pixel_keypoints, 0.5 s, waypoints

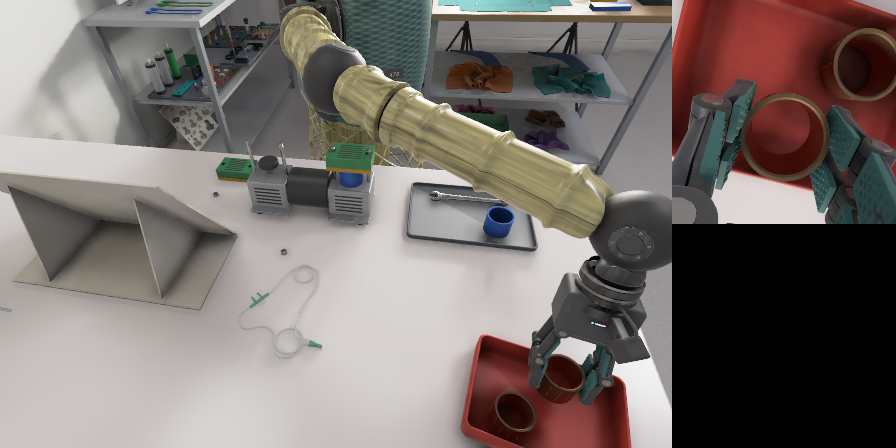R 312 207 528, -6 87 50, -92 -24 31, 51. Base. Camera 603, -5 -70 -71

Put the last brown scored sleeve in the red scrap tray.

R749642541740746540693724533 B500500500
